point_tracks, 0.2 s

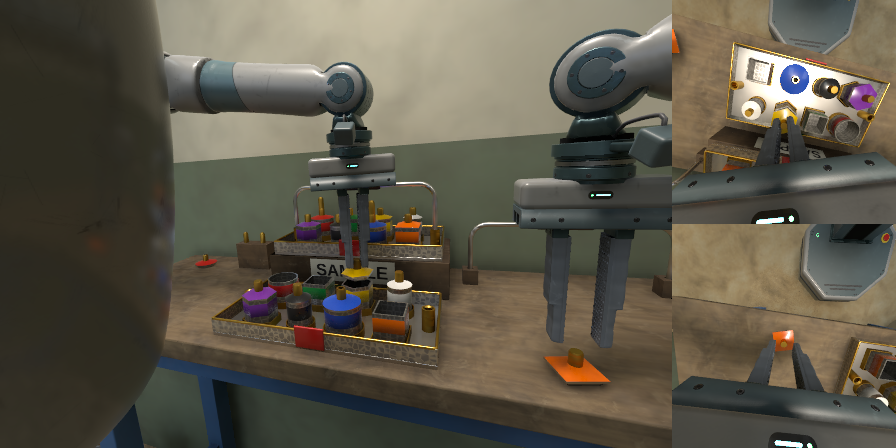R 266 116 346, 7 98 19, -94 0 34, 31. L 34 58 518, 7 98 20, -100 8 -2, 12. Camera 256, -6 -98 -20
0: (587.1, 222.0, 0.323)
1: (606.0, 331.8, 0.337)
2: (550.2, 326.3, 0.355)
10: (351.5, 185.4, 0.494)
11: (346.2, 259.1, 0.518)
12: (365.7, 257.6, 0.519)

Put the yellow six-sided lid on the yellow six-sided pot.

0: (587.1, 231.8, 0.324)
1: (606.1, 341.0, 0.338)
2: (550.4, 335.0, 0.355)
10: (351.2, 189.8, 0.497)
11: (349.1, 262.9, 0.519)
12: (361.4, 262.0, 0.520)
